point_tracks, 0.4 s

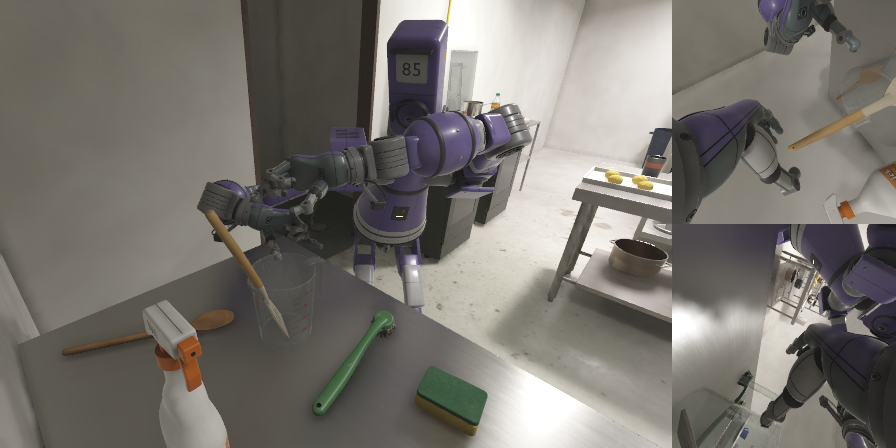R -80 56 758, 62 59 -52, 72 -17 67, 69, tips 16 -12 123, 15 101 125, 6 44 74, -10 41 66. L -98 -32 554, -54 55 -64, 84 28 -47, 42, tips 18 -10 118, 16 -88 122, 5 -47 96, -10 -38 81. Camera 500, 2 -90 -45
0: (270.3, 216.8, 0.820)
1: (281.8, 253.2, 0.728)
2: (314.2, 244.3, 0.788)
3: (0.016, -0.012, 0.123)
4: (0.015, 0.101, 0.125)
5: (0.006, 0.044, 0.074)
6: (-0.010, 0.041, 0.066)
10: (317.2, 170.0, 0.631)
11: (289.3, 208.5, 0.540)
12: (260.1, 198.5, 0.569)
13: (0.018, -0.010, 0.118)
14: (0.016, -0.088, 0.122)
15: (0.005, -0.047, 0.096)
16: (-0.010, -0.038, 0.081)

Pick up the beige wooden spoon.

0: (270.3, 216.8, 0.820)
1: (281.8, 253.2, 0.728)
2: (314.3, 244.3, 0.788)
4: (0.015, 0.105, 0.123)
10: (317.1, 170.0, 0.631)
11: (302.8, 213.2, 0.527)
12: (248.2, 194.5, 0.581)
13: (0.015, 0.013, 0.123)
14: (0.021, -0.105, 0.124)
15: (0.004, -0.106, 0.125)
16: (-0.012, -0.106, 0.122)
